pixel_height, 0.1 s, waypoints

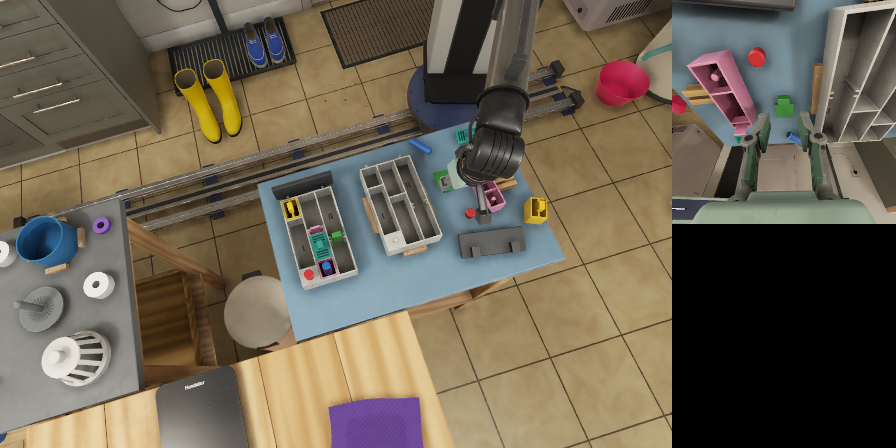R 205 802 383, -5 97 25, -98 1 -22, 36. Base. Camera 882, -7 94 34, 100 7 0

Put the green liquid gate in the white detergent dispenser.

R451184052504499502500 B500500500
